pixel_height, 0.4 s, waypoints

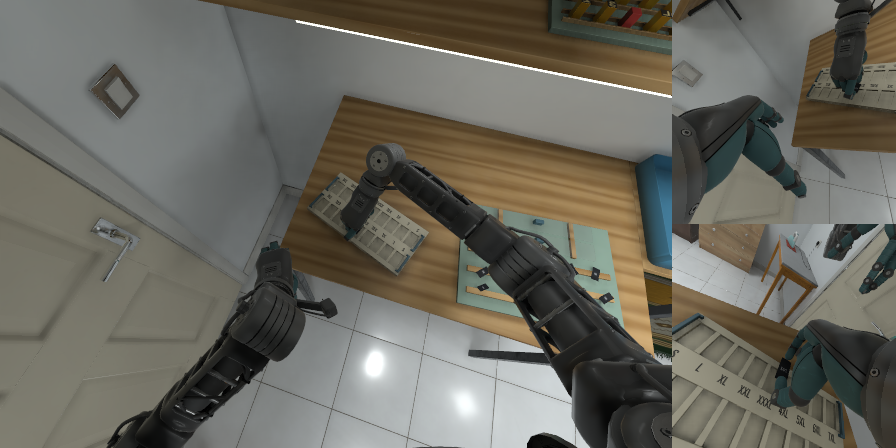R 59 709 295, 0 100 0, -63 0 -78, 19, tips 17 22 107, 17 69 108, 6 45 62, -10 43 56. L -101 577 129, 0 100 0, 27 0 -96, 96, tips 15 12 123, 21 -106 124, 4 -106 125, -13 -107 122. Base. Head -15 66. Camera 756, 0 92 40, 100 0 0

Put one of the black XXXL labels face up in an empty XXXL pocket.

R356229022500497500485t500505498i501494498m500500500r500500500 L287276179 B500500500
